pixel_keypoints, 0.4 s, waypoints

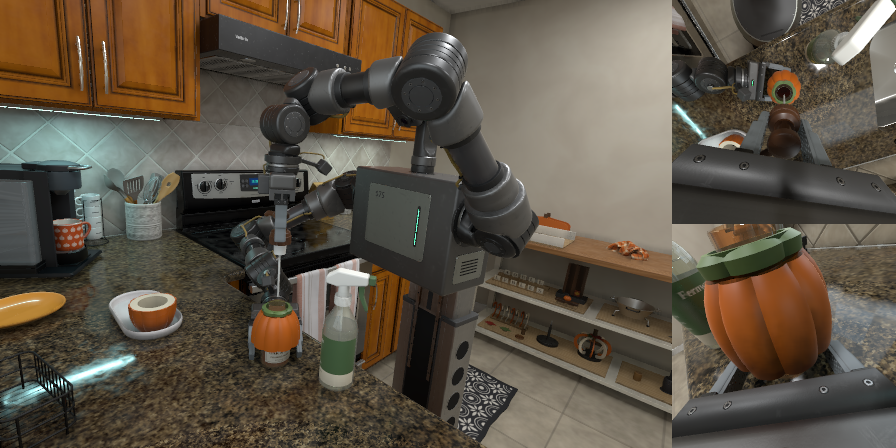R -131 277 780, 15 57 -80, -98 -3 -20, 90. L -111 16 716, -8 97 23, 16 24 -96, 41. Base. Camera 480, 8 -97 -23

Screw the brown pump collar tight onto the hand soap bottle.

R439625500455687495424689505 L446421501444516507443506494 B500500500
